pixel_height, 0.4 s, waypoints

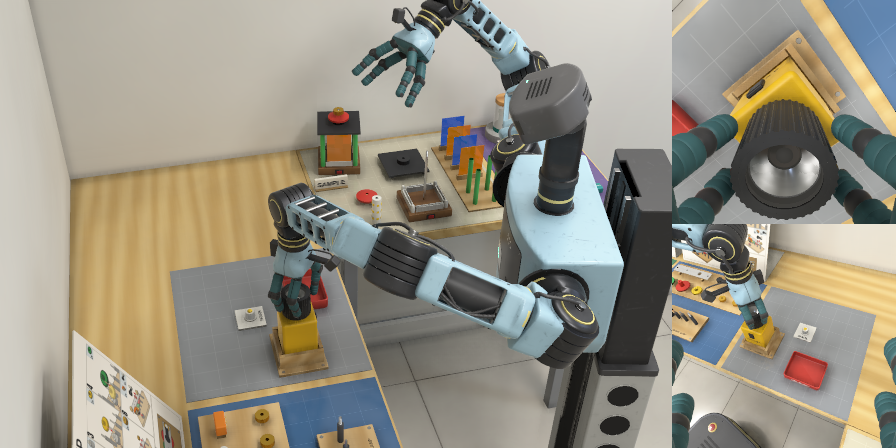R 86 834 1541, -60 62 -51, -60 7 79, 112, tips 19 -66 131, 19 66 131, -19 66 131, -19 -66 131. L -86 1149 1274, 0 100 0, -44 0 -90, 53, tips 19 35 130, 19 -34 131, -19 -35 131, -19 35 131. Base. Camera 1302, -1 61 80, 100 1 0

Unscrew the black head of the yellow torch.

R383084468500500500500 L296296153500623500501t500500500i500499500r500500500 B500500500
